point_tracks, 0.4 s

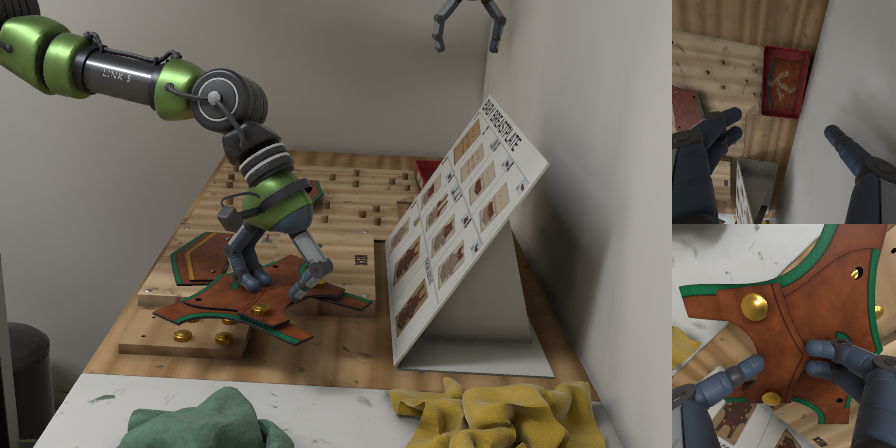R -69 86 955, -1 95 31, -81 -19 56, 39, tips 0 -28 129, 12 29 131, -12 28 131. L 262 -358 1582, -4 94 33, 100 2 6, 91, tips 0 54 145, 12 -54 147, -12 -54 147. Base. Camera 453, 4 -94 -33
0: (276.4, 198.8, 0.918)
1: (296.6, 300.6, 0.939)
2: (258.7, 288.6, 0.972)
3: (0.000, -0.028, 0.129)
4: (0.012, 0.029, 0.131)
5: (-0.012, 0.028, 0.131)
10: (472.2, -19.4, 1.541)
11: (493.6, 44.4, 1.585)
12: (438.7, 42.4, 1.578)
13: (0.000, 0.054, 0.145)
14: (0.012, -0.054, 0.147)
15: (-0.012, -0.054, 0.147)
base: (0.000, 0.000, 0.000)

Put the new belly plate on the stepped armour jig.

0: (276.3, 198.0, 0.918)
1: (291.6, 298.3, 0.942)
2: (263.2, 289.3, 0.967)
3: (0.000, -0.018, 0.125)
4: (0.012, 0.020, 0.128)
5: (-0.012, 0.020, 0.128)
10: (442.5, -2.6, 1.529)
11: (465.2, 63.3, 1.545)
12: (409.6, 57.5, 1.590)
13: (0.000, 0.057, 0.145)
14: (0.012, -0.056, 0.147)
15: (-0.012, -0.056, 0.147)
